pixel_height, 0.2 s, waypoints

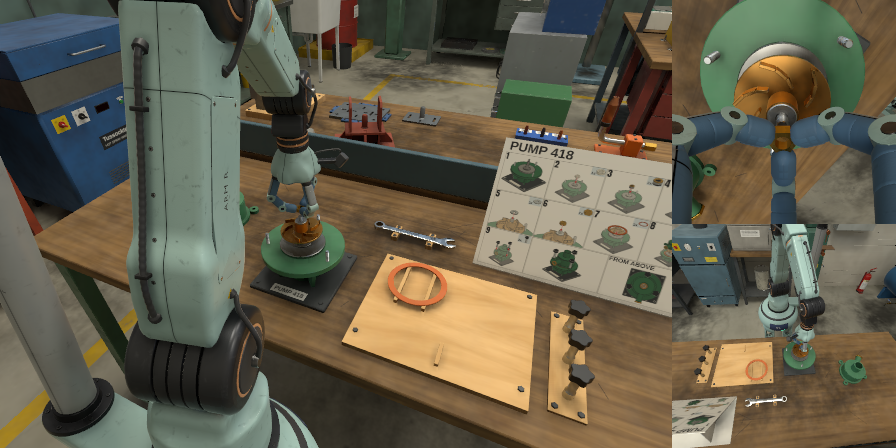R -85 483 671, 1 100 0, -44 0 -90, 13, tips 0 -16 131, 12 7 132, -12 7 132. Base. Camera 653, -1 61 79, 100 2 0

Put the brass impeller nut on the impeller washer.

R299212165501499501487t500502498i496498497m504498497 B500500500
